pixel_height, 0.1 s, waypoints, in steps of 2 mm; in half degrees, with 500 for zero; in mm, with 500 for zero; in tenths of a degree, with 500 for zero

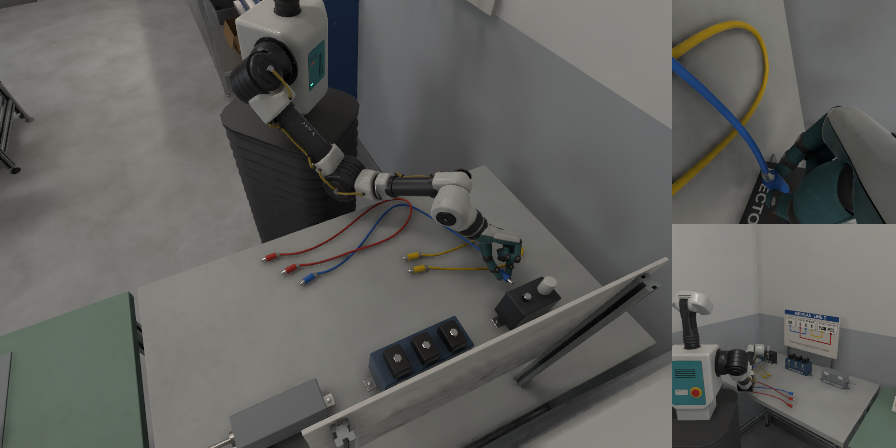R 375 789 448, 25 72 -65, 93 0 36, 3, tips 13 34 125, 16 59 126, 7 45 63, -10 43 57, -22 41 52. Base. Camera 1700, -2 80 61, 100 3 0

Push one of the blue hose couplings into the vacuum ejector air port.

R505274456501502501497t503510497i501492498m500500500r500500500l500500499 B500500500
